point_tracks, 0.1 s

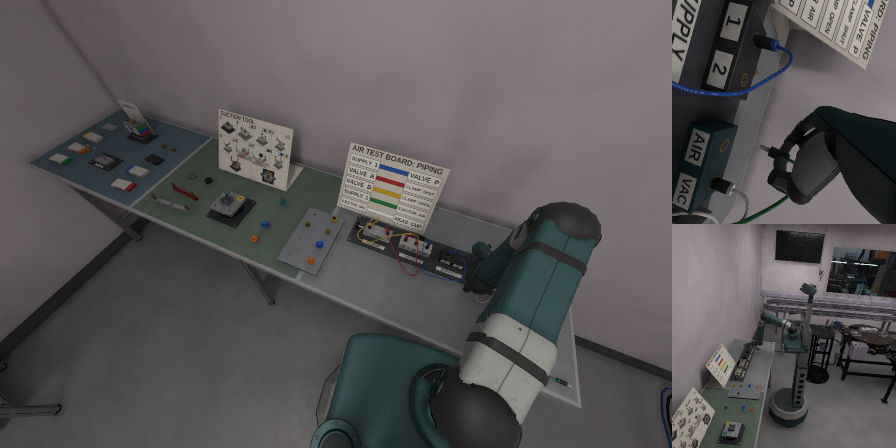R 586 114 932, 85 12 50, -18 -84 51, 1, tips 19 34 107, 19 55 108, 6 45 63. Base. Head 18 55. Camera 1800, 0 -58 -82
0: (473.2, 251.4, 0.872)
1: (493.0, 256.1, 0.927)
2: (490.2, 250.9, 0.938)
3: (0.019, 0.034, 0.107)
4: (0.019, 0.055, 0.108)
5: (0.006, 0.045, 0.063)
base: (0.000, 0.000, 0.000)
head: (0.313, 0.958)

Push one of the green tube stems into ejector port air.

0: (472.9, 251.4, 0.872)
1: (492.6, 255.9, 0.927)
2: (490.0, 251.1, 0.938)
3: (0.018, 0.043, 0.101)
4: (0.021, 0.043, 0.100)
5: (0.006, 0.045, 0.061)
